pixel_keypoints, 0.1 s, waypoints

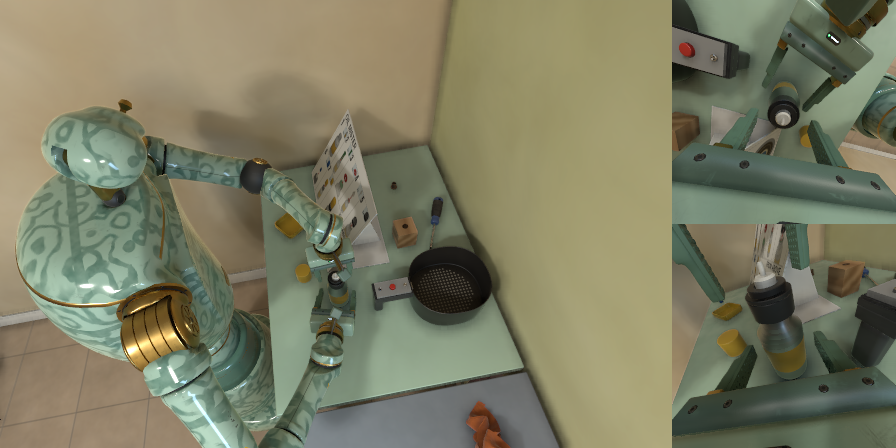R 4 197 1098, 13 -60 79, 99 4 -13, 80. L -4 130 1037, 10 58 81, -97 23 -4, 70. Base. Camera 1071, -8 -57 -82

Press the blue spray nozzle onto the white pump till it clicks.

R489719418477655426515659425 L461466549466524525490503528
